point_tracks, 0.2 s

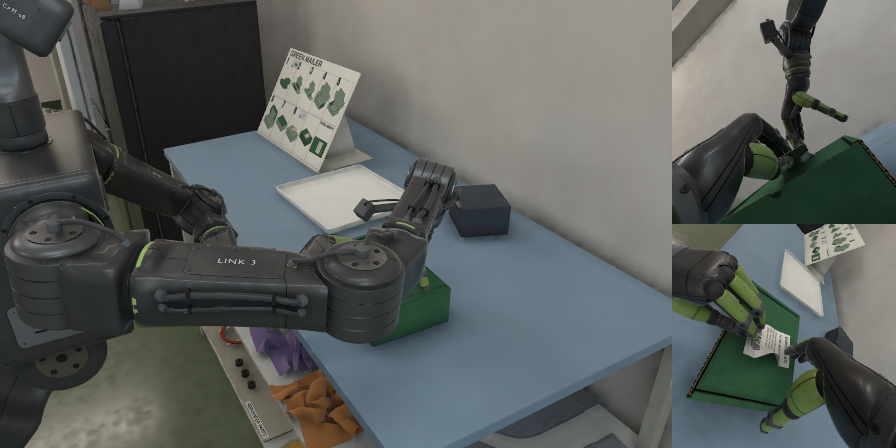R 139 78 1038, 16 90 41, -17 -39 91, 96, tips 15 -12 123, 21 106 124, 4 106 125, -13 107 121, -28 104 102. L 49 75 1056, 84 15 53, -34 89 29, 0, tips 14 -41 124, 20 -53 125, 4 -52 126, -13 -48 121, -27 -50 110. Base. Camera 1437, -3 -88 -48
0: (405.5, 205.6, 0.989)
1: (423.3, 282.7, 0.986)
2: (404.1, 252.9, 1.091)
3: (0.015, -0.012, 0.123)
4: (0.021, 0.106, 0.124)
5: (0.004, 0.106, 0.125)
6: (-0.013, 0.107, 0.121)
7: (-0.028, 0.104, 0.102)
10: (304.5, 256.5, 0.993)
11: (360.0, 269.4, 1.059)
12: (364.0, 259.7, 1.053)
13: (0.014, -0.041, 0.124)
14: (0.020, -0.053, 0.125)
15: (0.004, -0.052, 0.126)
16: (-0.013, -0.048, 0.121)
17: (-0.027, -0.050, 0.110)
base: (0.000, 0.000, 0.000)

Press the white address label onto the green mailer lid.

0: (405.1, 215.0, 0.998)
1: (422.6, 291.4, 0.995)
2: (403.7, 261.0, 1.100)
10: (304.6, 256.7, 0.992)
11: (360.1, 269.6, 1.058)
12: (364.1, 259.9, 1.052)
13: (0.014, -0.048, 0.122)
14: (0.020, -0.048, 0.123)
15: (0.004, -0.049, 0.124)
17: (-0.027, -0.050, 0.109)
